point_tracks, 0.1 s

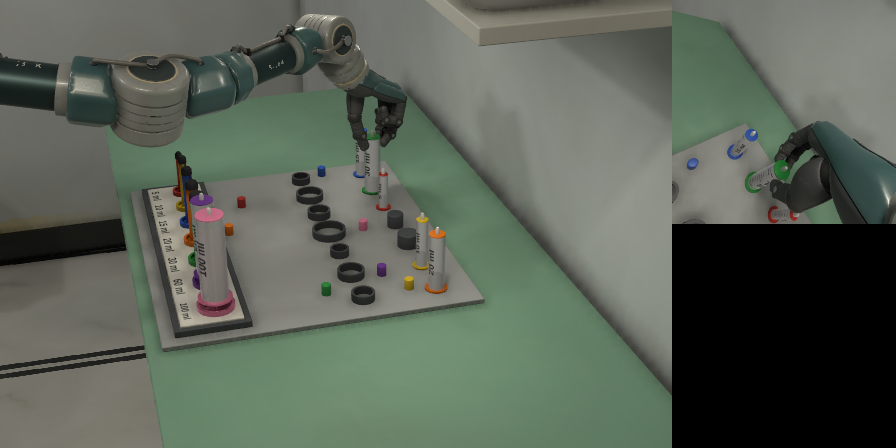R 59 -135 1792, 3 89 46, 77 -31 55, 19, tips 15 29 124, 24 64 125, 6 62 125, -9 40 60, -21 40 54. Camera 805, -2 -89 -46
0: (371.3, 67.2, 1.737)
1: (362.9, 141.7, 1.782)
2: (381.1, 135.2, 1.803)
3: (0.015, 0.029, 0.124)
4: (0.024, 0.064, 0.125)
5: (0.006, 0.062, 0.125)
6: (-0.009, 0.040, 0.060)
7: (-0.021, 0.040, 0.054)

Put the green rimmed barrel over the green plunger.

0: (371.4, 60.8, 1.732)
1: (366.5, 134.5, 1.781)
2: (377.8, 130.5, 1.794)
3: (0.016, 0.039, 0.121)
4: (0.023, 0.059, 0.124)
5: (0.006, 0.058, 0.123)
6: (-0.009, 0.041, 0.057)
7: (-0.021, 0.039, 0.052)
